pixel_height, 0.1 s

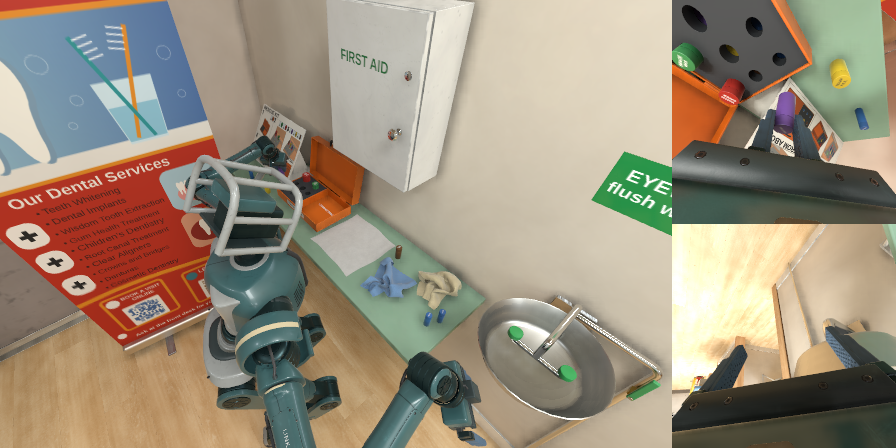R 264 754 208, 57 82 -4, 7 0 100, 110. L -290 799 1231, 10 87 49, -98 0 20, 25. Base. Camera 935, -3 69 73, 100 4 0

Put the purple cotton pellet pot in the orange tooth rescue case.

L286170136500514500495 B500500500
